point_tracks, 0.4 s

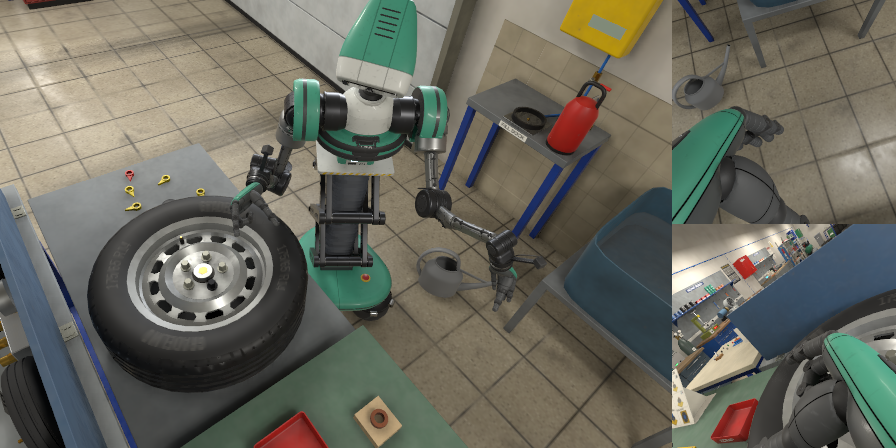R -206 7 1123, 44 83 -35, -84 24 -48, 64, tips 15 -7 124, 16 100 125, 6 44 74, -10 40 66, -21 39 60. L 489 232 1288, -14 96 23, -60 10 -80, 96, tips 15 12 123, 21 -106 124, 4 -106 125, -13 -107 122, -28 -104 102. Base. Camera 1185, 11 -66 -74
0: (238.2, 188.7, 1.165)
1: (269.8, 222.0, 1.143)
2: (239.6, 230.0, 1.103)
3: (0.015, -0.007, 0.124)
4: (0.016, 0.100, 0.125)
5: (0.006, 0.044, 0.074)
6: (-0.010, 0.040, 0.066)
7: (-0.021, 0.039, 0.060)
10: (510.3, 263.4, 1.260)
11: (494.6, 306.6, 1.241)
12: (506.1, 296.9, 1.334)
13: (0.015, 0.012, 0.123)
14: (0.021, -0.106, 0.124)
15: (0.004, -0.106, 0.125)
16: (-0.013, -0.107, 0.122)
17: (-0.028, -0.104, 0.102)
base: (0.000, 0.000, 0.000)

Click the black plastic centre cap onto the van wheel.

0: (201.2, 188.9, 1.152)
1: (231.2, 225.0, 1.137)
2: (199.2, 232.8, 1.098)
4: (0.015, 0.101, 0.125)
7: (-0.022, 0.039, 0.060)
10: (510.4, 263.5, 1.260)
11: (494.8, 306.7, 1.242)
12: (506.3, 297.0, 1.334)
